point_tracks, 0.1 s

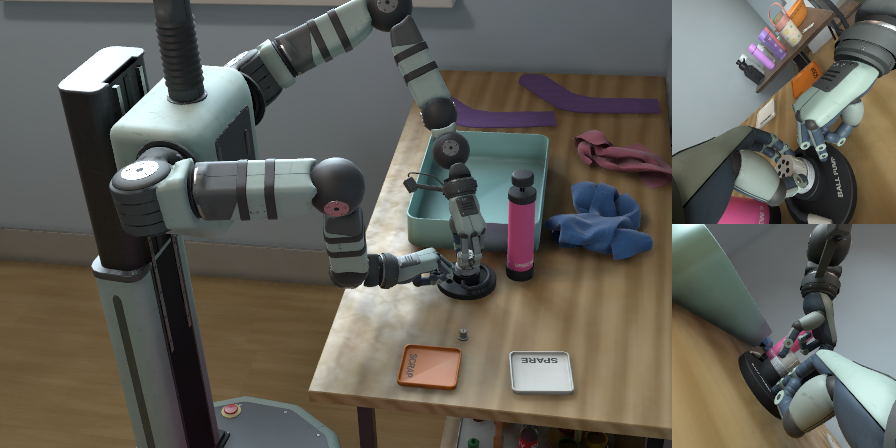R 207 107 1909, 68 54 50, 71 -66 -25, 0, tips 18 37 67, 14 43 105, 5 36 63, -8 34 56. L 240 63 1899, 8 86 50, -25 -47 85, 22, tips 17 -22 104, 20 -56 105, 3 -58 105, -8 -36 47. Base. Camera 1158, -7 -84 -54
0: (404.1, 246.3, 1.849)
1: (441.5, 283.4, 1.912)
2: (449.4, 276.5, 1.907)
3: (0.018, 0.037, 0.067)
4: (0.014, 0.043, 0.105)
5: (0.005, 0.036, 0.063)
6: (-0.008, 0.034, 0.056)
10: (462.5, 200.5, 1.839)
11: (459.7, 251.3, 1.917)
12: (467.7, 262.6, 1.881)
13: (0.017, -0.022, 0.104)
14: (0.020, -0.056, 0.105)
15: (0.003, -0.058, 0.105)
16: (-0.008, -0.036, 0.047)
base: (0.000, 0.000, 0.000)

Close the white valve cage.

0: (405.1, 248.5, 1.852)
1: (441.9, 286.1, 1.914)
2: (449.8, 279.3, 1.910)
4: (0.016, 0.032, 0.102)
10: (463.1, 200.2, 1.838)
11: (461.4, 252.7, 1.909)
12: (466.7, 260.0, 1.886)
13: (0.017, -0.054, 0.090)
14: (0.018, -0.039, 0.099)
15: (0.004, -0.040, 0.097)
